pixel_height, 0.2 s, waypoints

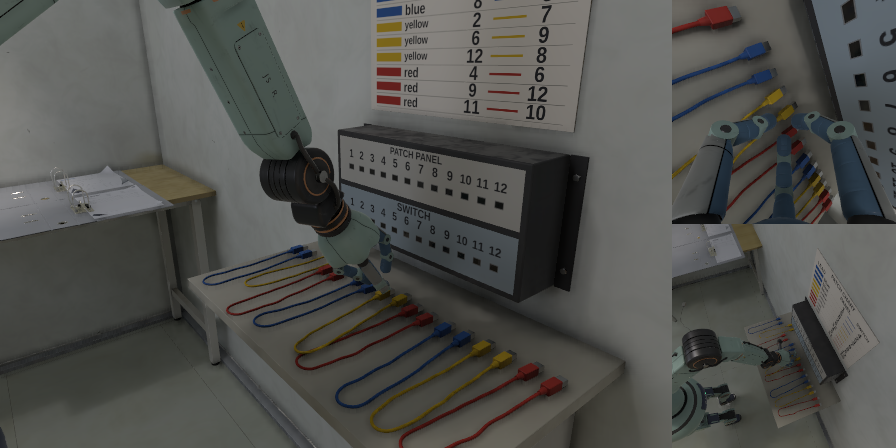R 59 351 727, 46 79 41, 88 -32 -36, 21, tips 0 -19 146, 16 9 146, -16 9 146. Base. Camera 414, -1 34 94, 100 3 0

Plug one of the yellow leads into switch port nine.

R385279057502504499501t500500500i500500500m500500500 B500500500
